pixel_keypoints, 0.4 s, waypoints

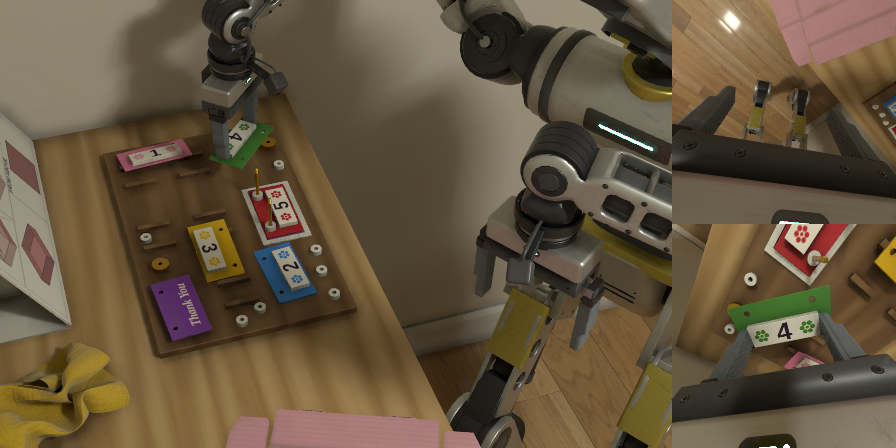R -153 -139 1719, -1 73 69, -40 62 -67, 79. L 210 93 1210, -1 73 68, -77 -44 46, 110. Base. Camera 1159, 1 -73 -68

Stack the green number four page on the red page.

R413270479447358468386377492 L707506500 B500500500
